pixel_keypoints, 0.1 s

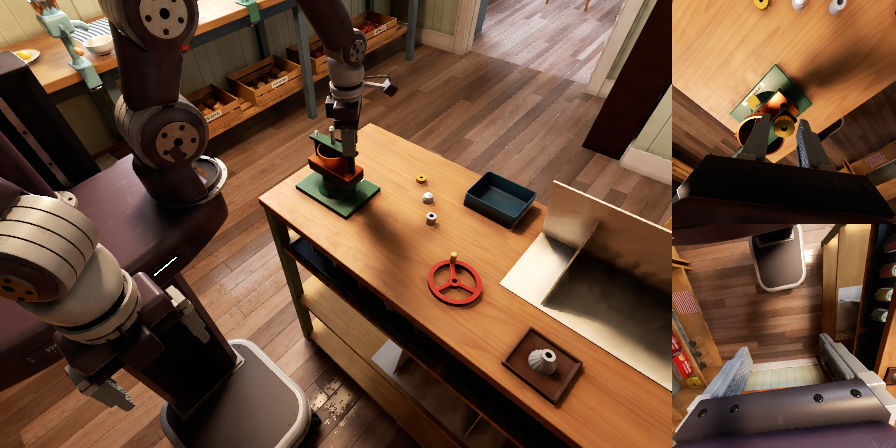R -210 167 446, 7 66 75, 66 -59 46, 94. L 33 -183 851, 7 66 75, -14 75 -64, 38. Base. Camera 693, -7 -66 -75

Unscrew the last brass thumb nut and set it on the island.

R274633500 L511309500506390505520371495 B500500500
